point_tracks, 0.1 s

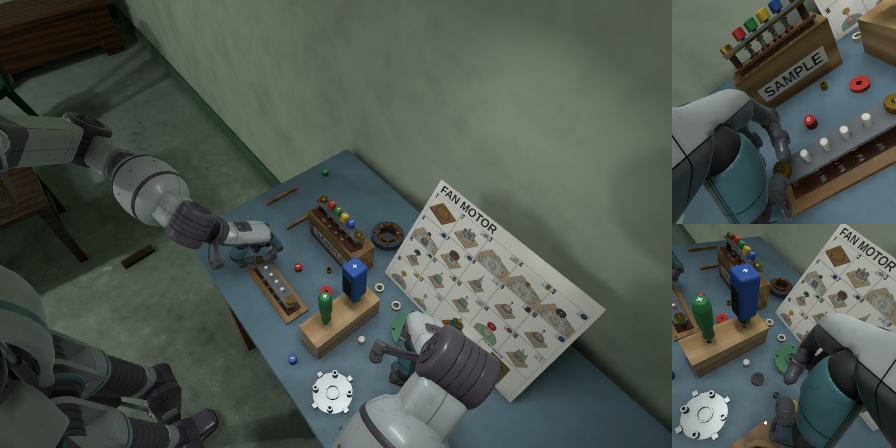R 116 257 810, -27 67 69, 32 -61 72, 8, tips 24 38 133, 26 78 136, 9 54 92. L -200 94 1137, 2 61 79, -80 48 -35, 4, tips 18 -40 133, 34 -72 135, 9 -56 87. Base. Camera 999, -2 -62 -79
0: (423.6, 328.2, 0.728)
1: (395.4, 366.9, 0.800)
2: (398.5, 354.5, 0.820)
3: (0.024, 0.038, 0.133)
4: (0.026, 0.078, 0.136)
5: (0.009, 0.054, 0.092)
10: (250.6, 231.7, 1.042)
11: (254.7, 261.2, 1.133)
12: (262.5, 256.6, 1.141)
13: (0.018, -0.040, 0.133)
14: (0.034, -0.072, 0.135)
15: (0.009, -0.056, 0.087)
base: (0.000, 0.000, 0.000)

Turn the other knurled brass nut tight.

0: (423.6, 328.0, 0.728)
1: (395.4, 366.7, 0.800)
2: (398.5, 354.3, 0.820)
4: (0.027, 0.078, 0.136)
10: (250.9, 231.8, 1.044)
11: (255.5, 260.9, 1.135)
12: (262.1, 257.0, 1.142)
13: (0.016, -0.049, 0.131)
14: (0.035, -0.065, 0.132)
